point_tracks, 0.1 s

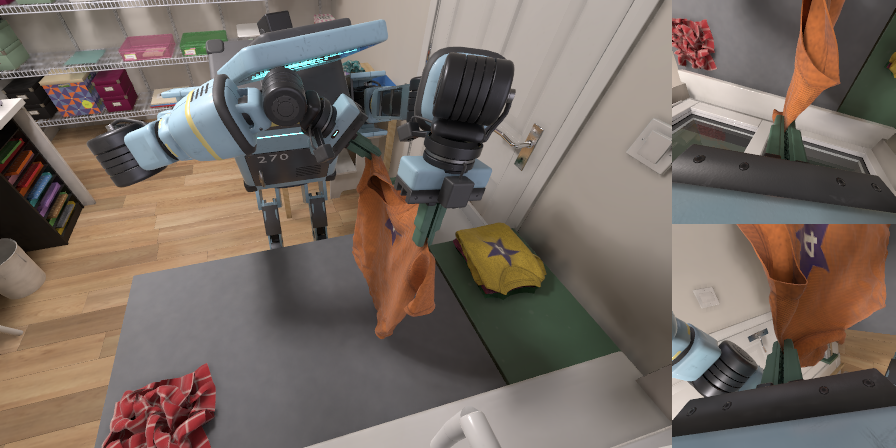R 74 -143 625, 76 30 58, -61 64 46, 3. L 132 19 470, -10 82 56, 96 -6 26, 3. Base. Camera 1553, 0 -69 -73
0: (325.2, 122.7, 0.555)
1: (375.4, 147.5, 0.619)
2: (367.9, 156.1, 0.630)
10: (446.0, 161.4, 0.402)
11: (428.9, 234.9, 0.473)
12: (415.6, 236.0, 0.467)
base: (0.000, 0.000, 0.000)

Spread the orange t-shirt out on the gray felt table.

0: (325.2, 122.6, 0.555)
1: (375.9, 147.0, 0.619)
2: (367.5, 156.5, 0.631)
10: (445.9, 161.2, 0.403)
11: (429.4, 234.7, 0.473)
12: (415.0, 235.9, 0.467)
base: (-0.003, 0.030, 0.000)
